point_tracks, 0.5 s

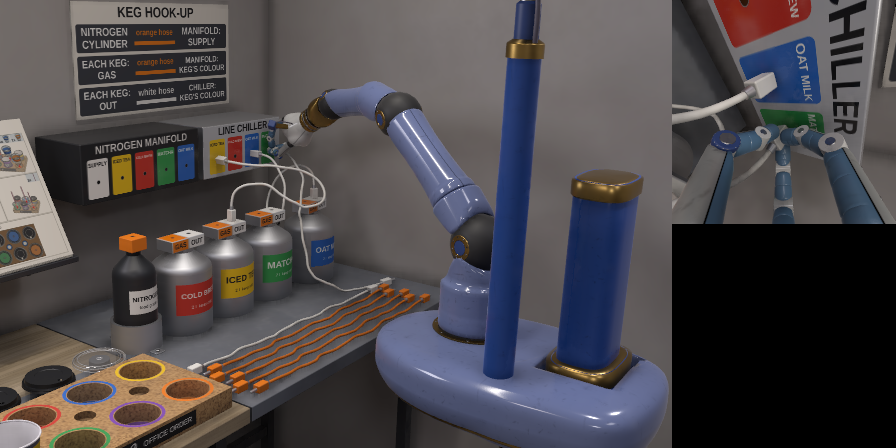R -164 -204 2145, -63 34 70, 17 -81 56, 7, tips 0 -15 145, 5 1 142, -14 6 145. Base. Camera 702, 2 -97 -26
0: (300.2, 126.2, 2.061)
1: (271.8, 149.5, 2.138)
2: (274.0, 141.7, 2.153)
3: (0.000, -0.015, 0.145)
4: (0.005, 0.001, 0.142)
5: (-0.014, 0.006, 0.145)
base: (0.000, 0.000, 0.000)

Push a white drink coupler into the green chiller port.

0: (297.8, 126.9, 2.068)
1: (269.1, 150.6, 2.142)
2: (271.7, 141.4, 2.160)
3: (0.000, 0.009, 0.132)
4: (-0.014, -0.008, 0.125)
5: (0.015, -0.009, 0.124)
